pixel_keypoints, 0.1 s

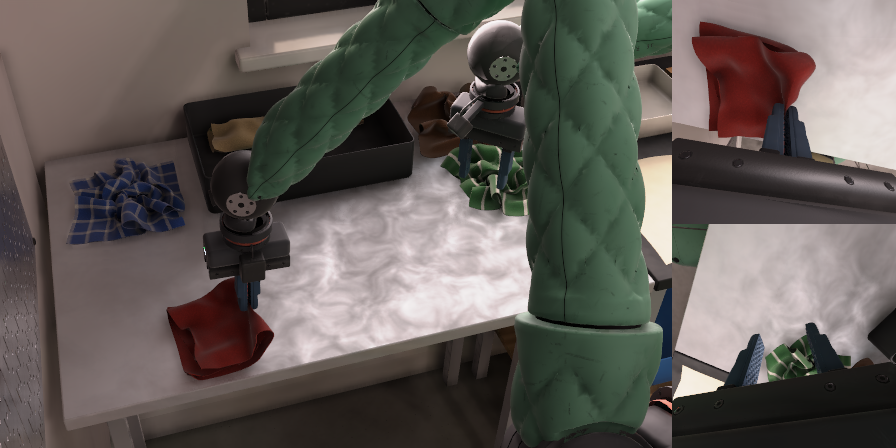R 225 -76 1302, 1 75 66, -88 -31 36, 50. L -126 109 1221, -5 76 65, 96 -15 25, 4. Camera 943, 0 -75 -66

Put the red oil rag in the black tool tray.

R654326500 L406474487414569487401572488
